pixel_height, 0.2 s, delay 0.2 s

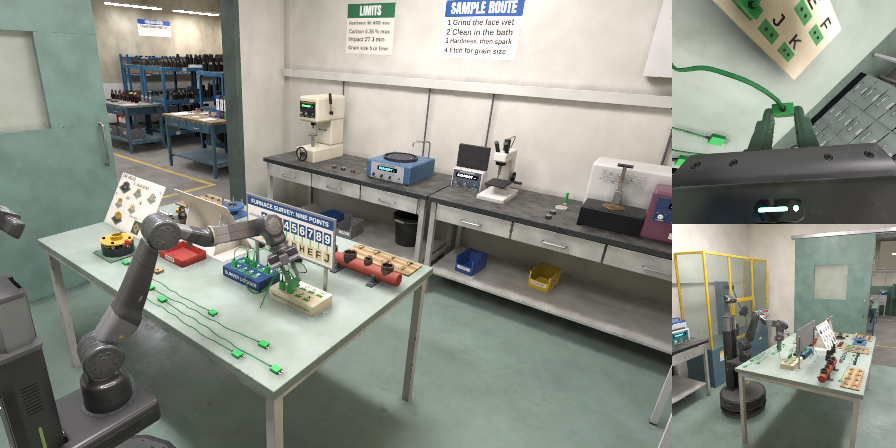R -125 787 1430, 41 90 -14, 90 -37 25, 24. Base. Camera 948, 1 36 93, 100 -4 0

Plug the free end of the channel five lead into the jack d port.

R297265192540530509476
